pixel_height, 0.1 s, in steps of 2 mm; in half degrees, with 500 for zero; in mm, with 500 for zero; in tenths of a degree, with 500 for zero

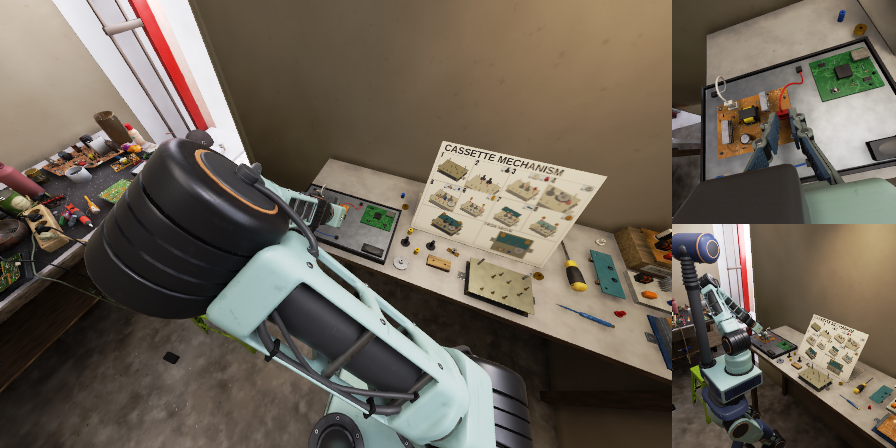R 7 603 492, 24 78 58, 92 1 -39, 19. Base. Camera 1463, 0 80 60, 100 0 0

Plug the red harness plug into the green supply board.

R337214429497500500515 B500500500
